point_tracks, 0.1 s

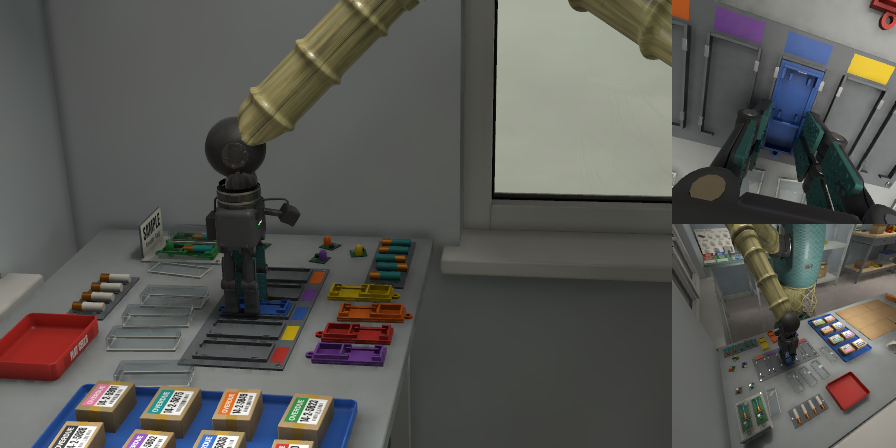R -134 107 1514, 3 94 35, -18 35 -92, 35. Base. Camera 655, -4 -94 -35
0: (239.9, 219.5, 1.471)
1: (250.1, 287.1, 1.539)
2: (240.3, 302.5, 1.488)
base: (0.000, 0.000, 0.000)

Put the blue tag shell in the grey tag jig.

0: (239.9, 219.7, 1.472)
1: (251.0, 285.9, 1.544)
2: (239.5, 304.1, 1.484)
